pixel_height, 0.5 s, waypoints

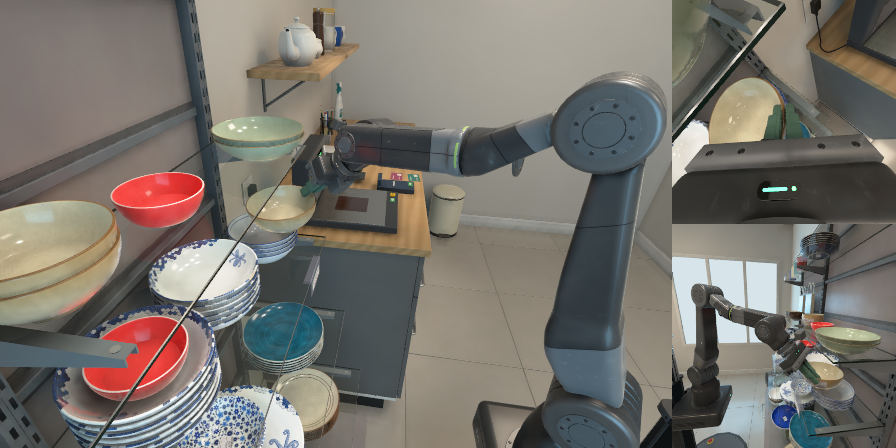R -57 362 779, -61 68 39, 72 28 63, 6. Camera 519, 1 50 87, 100 -2 0

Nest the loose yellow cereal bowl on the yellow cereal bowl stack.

R353182222517489484495
